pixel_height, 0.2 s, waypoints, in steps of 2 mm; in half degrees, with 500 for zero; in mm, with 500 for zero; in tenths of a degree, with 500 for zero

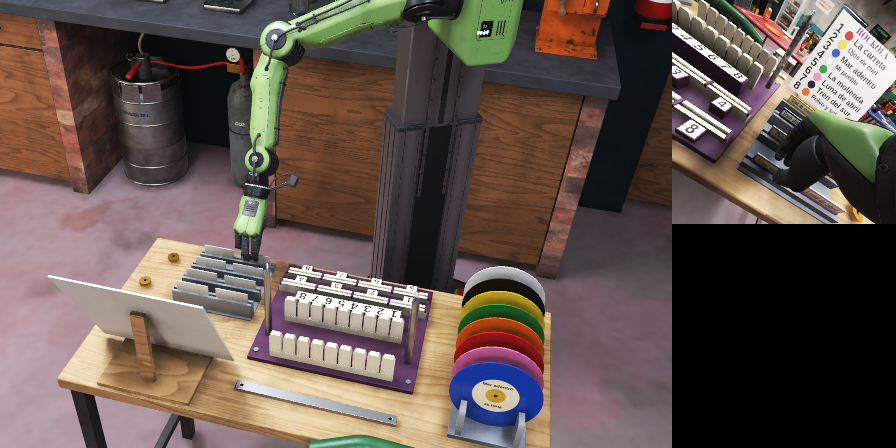R -153 1126 1356, -2 100 -1, -24 -2 -97, 12, tips 15 33 124, 23 61 126, 6 61 125, -10 40 66. Base. Camera 1956, 2 60 80, 100 -4 0

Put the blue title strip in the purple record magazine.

R253255410499500500501t500500500i500500500m501500500r500500500 B500500500
